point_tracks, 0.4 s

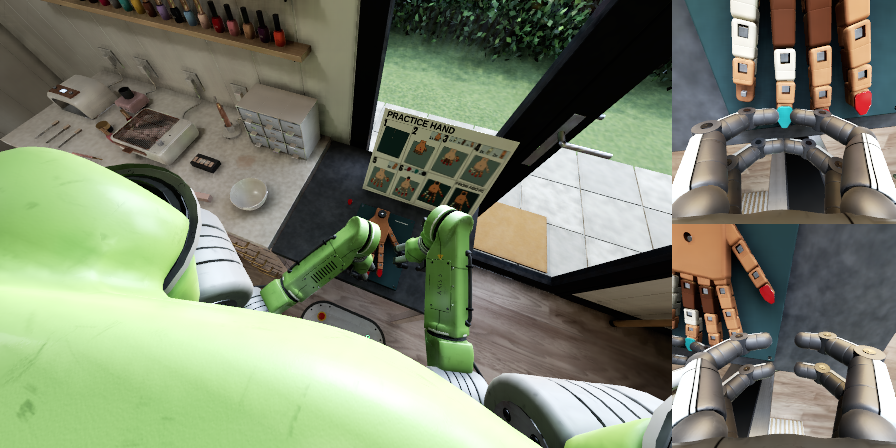R 231 119 689, 0 44 90, 98 16 -8, 22, tips 19 -19 131, 18 19 130, -18 18 130, -18 -18 131. L 60 152 745, 1 50 87, 86 44 -26, 10, tips 19 13 131, 18 -13 130, -18 -5 131, -18 5 131. Base. Camera 759, 0 -44 -90
0: (424.1, 248.3, 0.582)
1: (403.3, 260.5, 0.691)
2: (417.0, 262.9, 0.688)
3: (0.019, -0.019, 0.131)
4: (0.018, 0.019, 0.130)
5: (-0.018, 0.018, 0.130)
6: (-0.018, -0.018, 0.131)
10: (355.5, 255.5, 0.641)
11: (357.0, 271.1, 0.741)
12: (349.0, 266.7, 0.749)
13: (0.019, 0.013, 0.131)
14: (0.018, -0.013, 0.130)
15: (-0.018, -0.005, 0.131)
16: (-0.018, 0.005, 0.131)
base: (0.000, 0.000, 0.000)

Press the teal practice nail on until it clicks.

0: (424.1, 248.4, 0.581)
1: (403.3, 260.6, 0.690)
2: (417.0, 262.9, 0.687)
3: (0.019, -0.019, 0.130)
4: (0.018, 0.018, 0.130)
10: (355.8, 255.5, 0.641)
11: (357.9, 271.7, 0.740)
12: (348.2, 266.3, 0.750)
13: (0.019, 0.017, 0.130)
14: (0.018, -0.016, 0.130)
15: (-0.018, -0.009, 0.131)
16: (-0.018, 0.008, 0.131)
